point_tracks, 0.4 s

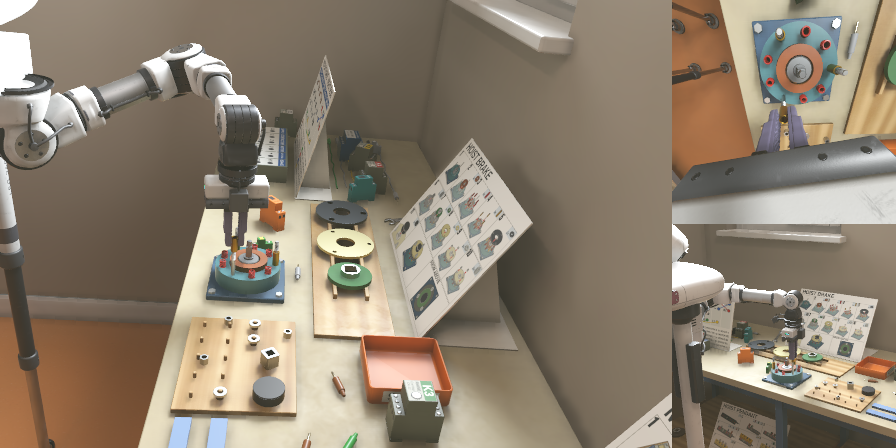R -190 27 1141, -11 89 45, 96 -2 27, 12. Base. Camera 684, 11 -89 -45
0: (236.0, 178.6, 1.087)
1: (224.9, 237.8, 1.137)
2: (242.2, 237.4, 1.146)
base: (0.000, 0.000, 0.000)

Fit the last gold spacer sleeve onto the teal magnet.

0: (235.2, 194.9, 1.102)
1: (224.8, 252.6, 1.152)
2: (240.8, 252.1, 1.160)
